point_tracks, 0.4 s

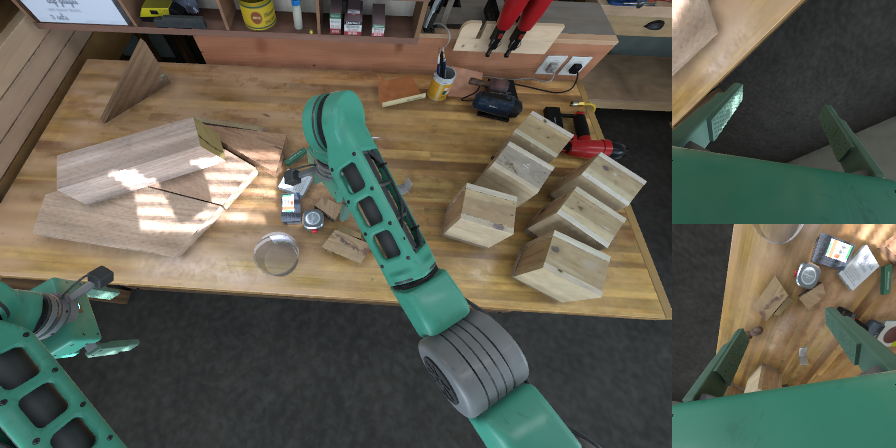R -12 -63 619, -4 36 93, -55 -79 28, 104. L -425 185 517, 0 36 93, 57 77 -29, 104. Base. Head -12 68. Camera 874, 0 -38 -93
0: (331.5, 167.7, 0.507)
1: (344.8, 216.7, 0.602)
2: (315.8, 176.6, 0.636)
10: (58.1, 315.8, 0.405)
11: (129.0, 346.3, 0.499)
12: (108.1, 291.1, 0.535)
base: (0.000, 0.000, 0.000)
head: (-0.204, 1.187)

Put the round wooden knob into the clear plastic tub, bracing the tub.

0: (360.8, 178.8, 0.493)
1: (357.5, 217.2, 0.598)
2: (347.7, 187.1, 0.618)
10: (82.1, 295.2, 0.396)
11: (154.1, 306.6, 0.507)
12: (125.3, 278.0, 0.519)
head: (-0.202, 1.187)
